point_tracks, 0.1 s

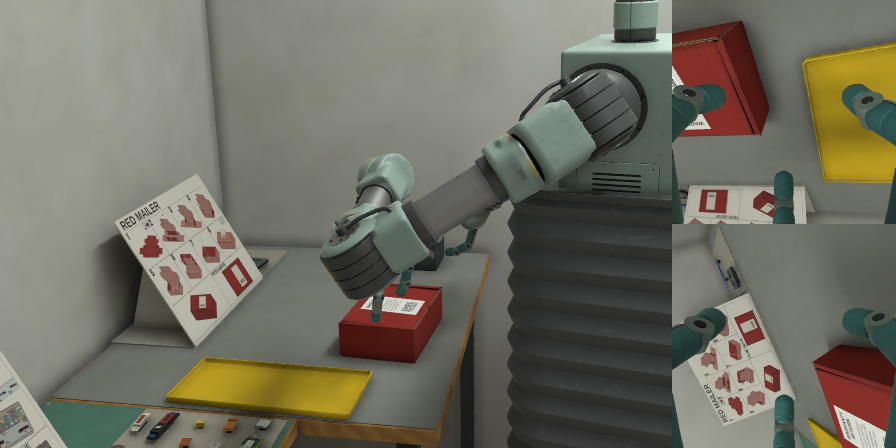R 212 17 1961, -64 46 61, 1 81 -59, 95, tips 0 -56 147, 48 28 147, -48 28 147. L 70 131 1619, -6 87 48, 1 49 -87, 96, tips 0 56 147, 48 -28 147, -49 -28 147. Base. Camera 1520, -5 -96 -28
0: (472.7, 205.0, 1.887)
1: (430.4, 209.9, 1.995)
2: (434.3, 252.8, 1.927)
3: (0.000, -0.056, 0.147)
4: (0.048, 0.028, 0.147)
5: (-0.048, 0.028, 0.147)
10: (379.2, 238.1, 1.561)
11: (375.2, 314.1, 1.569)
12: (372.2, 278.3, 1.670)
13: (0.000, 0.056, 0.147)
14: (0.048, -0.028, 0.147)
15: (-0.049, -0.028, 0.147)
base: (0.000, 0.000, 0.000)

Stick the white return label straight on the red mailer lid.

0: (472.5, 205.0, 1.887)
1: (430.2, 209.9, 1.996)
2: (434.2, 253.0, 1.927)
4: (0.049, 0.028, 0.147)
5: (-0.048, 0.028, 0.146)
10: (378.5, 238.1, 1.560)
11: (374.6, 314.4, 1.567)
12: (371.7, 278.5, 1.669)
13: (0.000, 0.055, 0.147)
14: (0.049, -0.028, 0.147)
15: (-0.049, -0.029, 0.147)
